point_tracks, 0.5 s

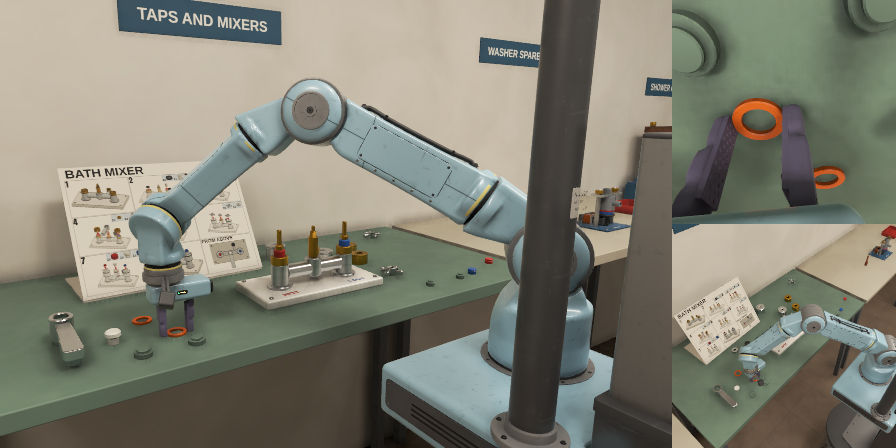R -301 186 939, -1 98 21, -84 10 -54, 35. Base. Camera 397, 1 -98 -21
0: (161.9, 262.5, 0.914)
1: (180.9, 324.4, 0.954)
2: (149.8, 330.8, 0.925)
base: (0.000, 0.000, 0.000)

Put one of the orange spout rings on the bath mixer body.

0: (172.2, 236.6, 0.923)
1: (188.9, 299.3, 0.960)
2: (162.0, 304.2, 0.934)
